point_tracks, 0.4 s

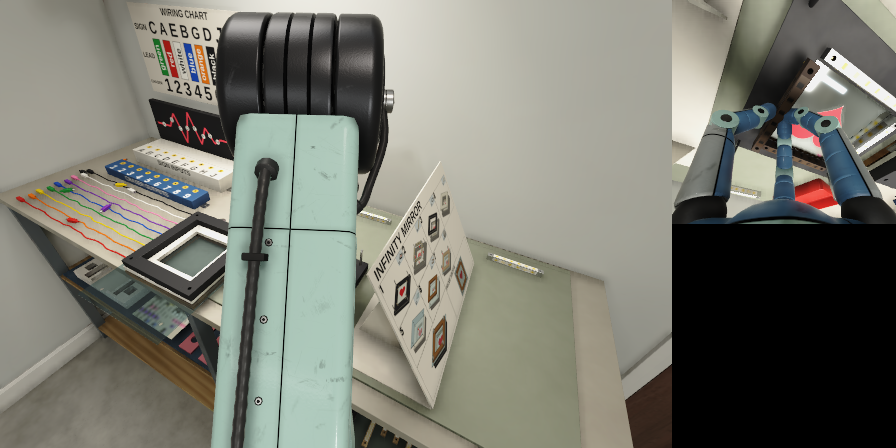R -15 119 722, -3 79 61, -88 -30 36, 6, tips 0 -18 146, 5 4 146, -6 4 145. Base. Camera 1445, 3 -79 -61
0: (329.3, 234.7, 0.649)
1: (333.4, 277.4, 0.717)
2: (323.6, 273.3, 0.726)
3: (0.000, -0.018, 0.146)
4: (0.005, 0.004, 0.146)
5: (-0.006, 0.004, 0.145)
base: (0.000, 0.000, 0.000)

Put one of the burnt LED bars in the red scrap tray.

0: (329.3, 232.1, 0.644)
1: (333.1, 275.1, 0.713)
2: (324.1, 271.4, 0.721)
3: (0.000, -0.003, 0.139)
4: (-0.013, -0.007, 0.133)
5: (0.010, -0.006, 0.133)
